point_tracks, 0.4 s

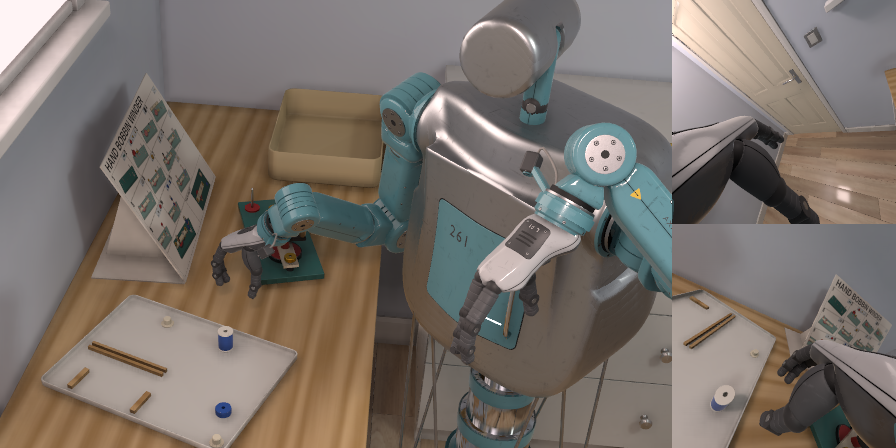R -183 111 1776, -11 87 48, -83 -35 44, 53, tips 15 12 125, 24 81 126, 6 79 125. L 182 115 1082, -5 83 55, 76 -33 56, 96, tips 15 12 123, 21 -106 124, 4 -106 125. Base. Camera 1188, 5 -83 -55
0: (240.4, 226.8, 1.719)
1: (251.7, 290.7, 1.760)
2: (221.0, 275.9, 1.792)
3: (0.015, 0.012, 0.125)
4: (0.024, 0.081, 0.126)
5: (0.006, 0.079, 0.125)
10: (512.5, 237.7, 1.016)
11: (529.9, 306.2, 1.114)
12: (461.1, 346.1, 1.050)
13: (0.015, 0.012, 0.123)
14: (0.021, -0.106, 0.124)
15: (0.004, -0.106, 0.125)
base: (0.000, 0.000, 0.000)

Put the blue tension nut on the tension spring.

0: (233.8, 268.2, 1.646)
1: (245.2, 331.7, 1.692)
2: (218.9, 317.4, 1.721)
3: (0.015, 0.018, 0.125)
4: (0.024, 0.074, 0.126)
5: (0.006, 0.075, 0.125)
10: (512.5, 238.1, 1.016)
11: (529.8, 306.4, 1.115)
12: (461.1, 346.3, 1.050)
